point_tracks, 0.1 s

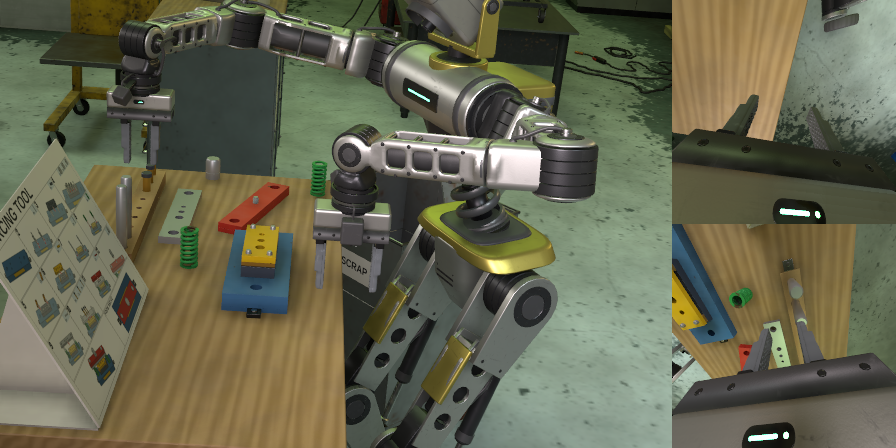R -346 -120 1898, -7 92 38, -100 -7 -3, 36. L 15 85 1600, -8 92 38, 100 7 3, 68. Base. Camera 833, 7 -92 -38
0: (140.2, 89.6, 1.852)
1: (155.7, 156.4, 1.899)
2: (124.0, 154.2, 1.897)
10: (352.1, 205.5, 1.554)
11: (374.8, 282.0, 1.601)
12: (315.8, 277.9, 1.598)
base: (0.000, 0.000, 0.000)

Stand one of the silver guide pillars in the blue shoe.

0: (127.7, 90.3, 1.861)
1: (143.0, 156.7, 1.907)
2: (111.5, 154.4, 1.905)
10: (352.0, 205.4, 1.554)
11: (374.6, 281.9, 1.601)
12: (315.7, 277.8, 1.598)
